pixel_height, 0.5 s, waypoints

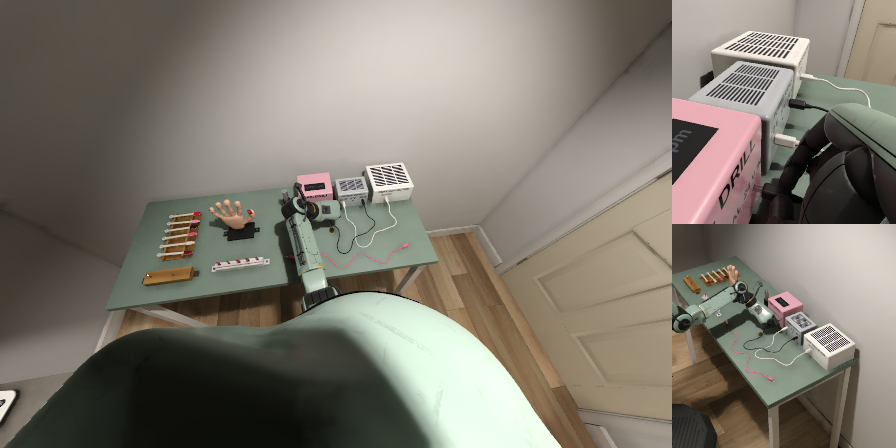R -32 798 613, -4 86 50, 100 0 9, 1, tips 24 41 129, 25 67 131, 8 55 75, -14 52 66. Base. Head 25 56. Camera 834, 0 83 56, 100 0 0

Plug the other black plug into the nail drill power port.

R328208036500495500499t502515492i502485491m500499500r500500501
